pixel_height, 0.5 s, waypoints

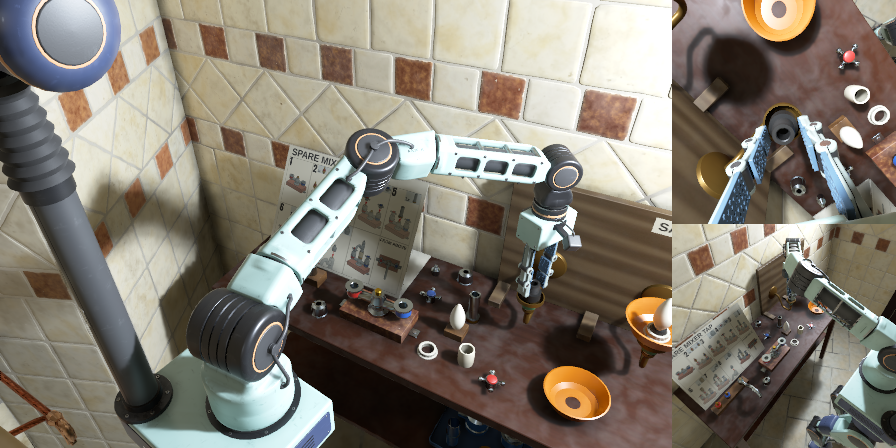R 372 815 836, 0 100 -1, -87 -1 -50, 40. Camera 991, -4 61 79, 100 6 0

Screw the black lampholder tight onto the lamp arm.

R533281176500377501500
